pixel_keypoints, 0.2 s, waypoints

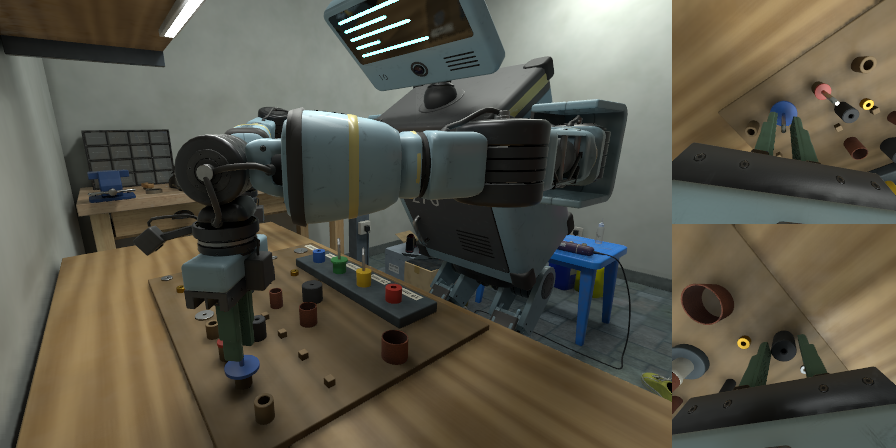R -214 69 824, 1 96 26, -13 -26 96, 39. L -116 143 411, 2 97 26, 18 -26 95, 20. Base. Camera 308, -3 -97 -25

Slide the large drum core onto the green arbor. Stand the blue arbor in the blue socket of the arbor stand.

R407468500409545508412536493 L393534500407667478399682524
